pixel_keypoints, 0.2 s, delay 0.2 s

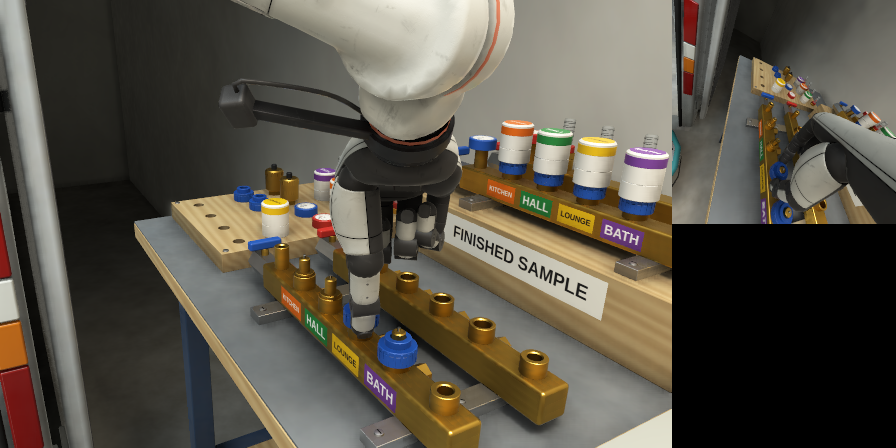R 25 75 557, -2 94 35, 1 -35 94, 14, tips 21 43 177, 22 93 178, 10 64 89, -15 61 79, -31 59 72. Base. Camera 1202, 2 -94 -34

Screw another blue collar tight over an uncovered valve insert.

R530439501520626515529613487t501514497i501488496m500500500r500500500l501500500 B500500500
